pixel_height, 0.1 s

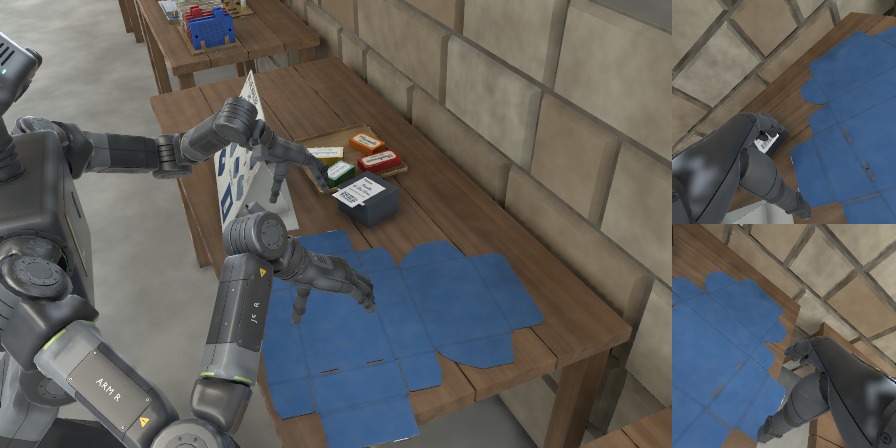R -54 743 738, 0 100 0, 94 0 33, 96, tips 15 -12 123, 21 106 124, 4 106 125, -13 107 122, -28 104 102. L -128 772 1126, 1 100 0, -94 1 -33, 96, tips 15 12 123, 21 -106 124, 4 -106 125, -13 -107 122, -28 -104 102. Base. Camera 973, -4 61 79, 100 6 0

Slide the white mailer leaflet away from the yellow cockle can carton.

R333307228500500501500 L301191198500500501500 B531499453
